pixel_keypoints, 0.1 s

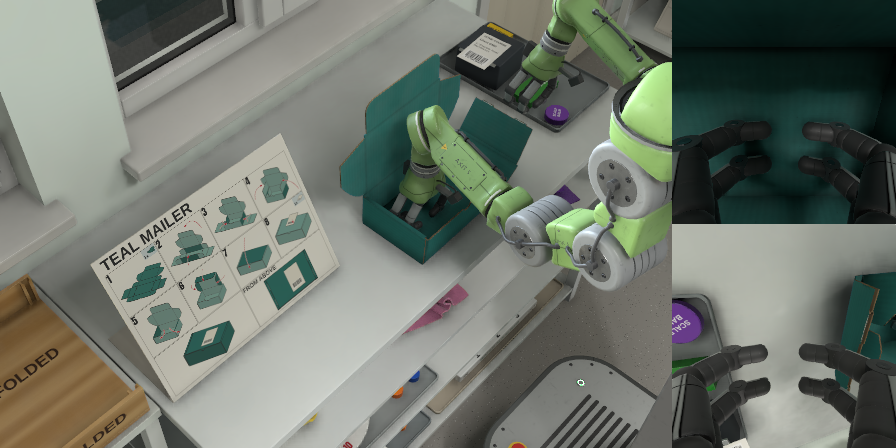R 402 -255 1888, -28 70 66, -66 35 -66, 27, tips 18 -22 131, 18 21 131, -18 22 130, -18 -22 131. L 172 -12 1816, -1 65 76, -70 54 -46, 26, tips 18 23 127, 18 -19 127, -18 -19 127, -18 22 128. Base. Camera 1370, 0 -65 -76

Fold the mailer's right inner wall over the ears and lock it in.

R707255501689317502677327500t500500500i500501500m500501500r500499500 L586438506574506505590487506t500501503i500496503m500496503r500501503 B500500500
